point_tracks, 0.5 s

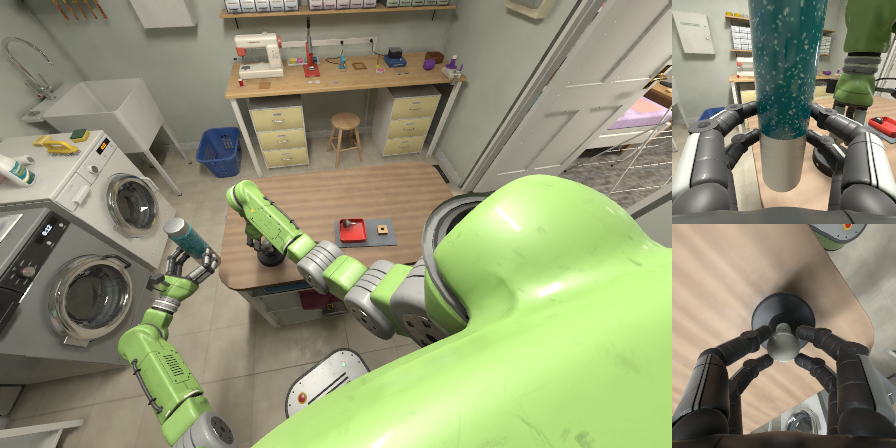R -259 70 837, -1 58 81, -55 68 -49, 26, tips 20 -20 145, 18 21 145, -18 20 145, -18 -21 145. L -425 87 699, 19 -80 57, 98 16 -11, 50, tips 18 33 146, 18 -34 146, -18 -34 146, -18 33 146. Base. Head -34 54. Camera 820, 0 -58 -81
0: (256.9, 222.9, 0.740)
1: (269.9, 237.4, 0.849)
2: (261.4, 246.2, 0.826)
3: (0.020, -0.020, 0.145)
4: (0.018, 0.021, 0.145)
5: (-0.018, 0.020, 0.145)
6: (-0.018, -0.021, 0.145)
10: (175.5, 288.0, 0.630)
11: (209.1, 252.9, 0.695)
12: (188.4, 249.1, 0.703)
13: (0.018, 0.033, 0.146)
14: (0.018, -0.034, 0.146)
15: (-0.018, -0.034, 0.146)
16: (-0.018, 0.033, 0.146)
base: (0.000, 0.000, 0.000)
head: (-0.597, 0.946)

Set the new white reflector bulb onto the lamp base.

0: (256.7, 222.7, 0.740)
1: (263.1, 236.3, 0.850)
2: (268.3, 246.8, 0.824)
3: (0.019, -0.024, 0.146)
4: (0.018, 0.025, 0.147)
5: (-0.018, 0.025, 0.146)
6: (-0.018, -0.025, 0.147)
10: (175.4, 287.9, 0.629)
11: (206.8, 252.4, 0.695)
12: (190.4, 249.3, 0.701)
13: (0.018, 0.006, 0.137)
14: (0.019, 0.006, 0.129)
15: (-0.017, 0.006, 0.130)
16: (-0.017, -0.008, 0.129)
